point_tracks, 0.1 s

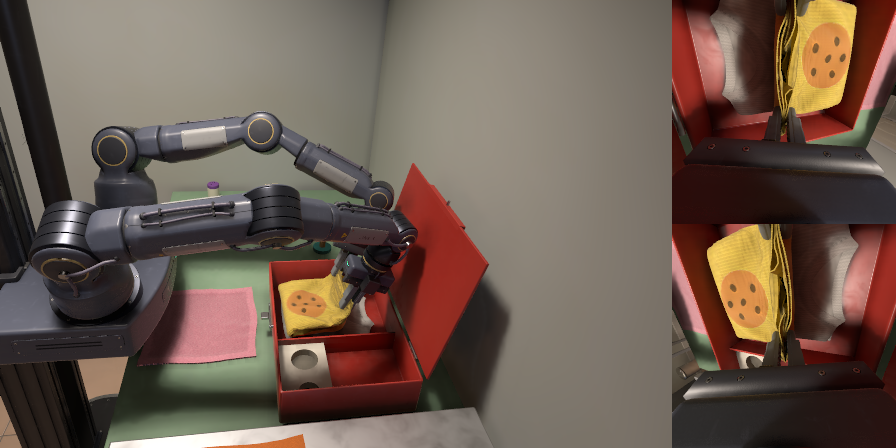R 26 185 1113, -46 76 45, 87 30 39, 8. L 5 121 1217, -44 83 34, -88 -33 -34, 8. Base. Camera 815, 7 -86 -51
0: (371.8, 265.5, 1.059)
1: (340.7, 301.5, 1.108)
2: (351.3, 304.3, 1.118)
10: (358.8, 231.9, 1.176)
11: (332.3, 269.2, 1.212)
12: (341.9, 272.4, 1.221)
base: (0.000, 0.000, 0.000)

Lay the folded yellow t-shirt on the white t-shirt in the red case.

0: (372.4, 269.4, 1.064)
1: (343.9, 305.6, 1.116)
2: (353.1, 307.8, 1.125)
10: (359.5, 235.3, 1.181)
11: (334.9, 273.2, 1.220)
12: (344.2, 275.8, 1.228)
